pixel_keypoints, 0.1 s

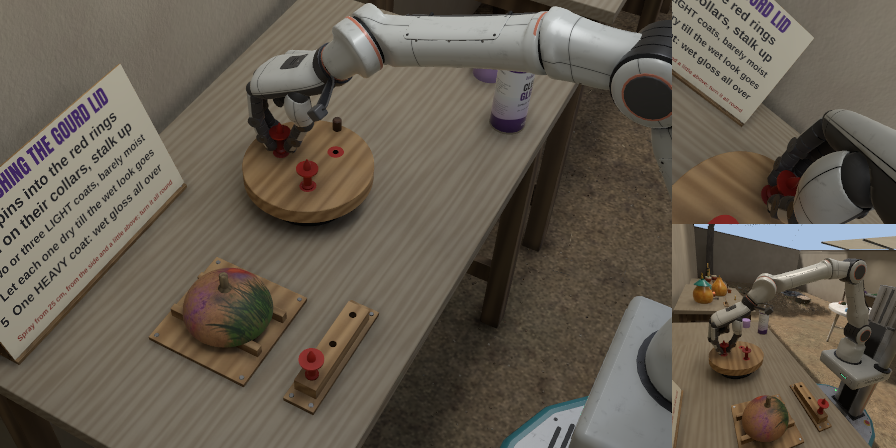R -90 -141 1498, -3 61 79, -87 -41 28, 3, tips 21 52 176, 34 81 178, 9 72 176, -15 61 80, -31 59 72. Base. Camera 1920, 0 -67 -74

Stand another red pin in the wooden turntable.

R444294500452378499439368500t500498500i500501500m500503500r500500499l501500500 B500500500
